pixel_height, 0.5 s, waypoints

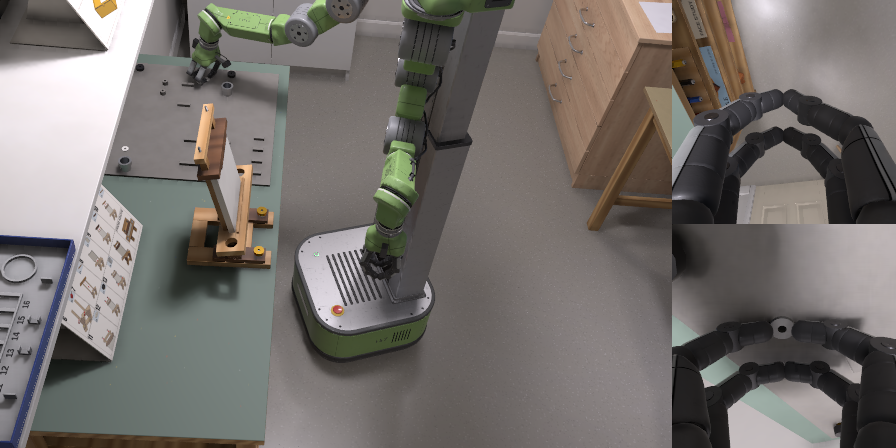R -289 1568 1953, -18 98 11, -50 0 -86, 13, tips 19 -15 131, 18 14 131, -18 6 130, -18 -6 130. L 238 1372 1053, 0 100 0, 98 0 -18, 0, tips 19 5 146, 18 -8 146, -18 -7 146, -18 6 146. Base. Camera 1579, 7 76 65, 100 -10 0

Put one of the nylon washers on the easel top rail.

R201074020500500500487t500504498i500493497m500497498r500503498 L378268207t500497499i500504498m500503498r500497498 B500500500
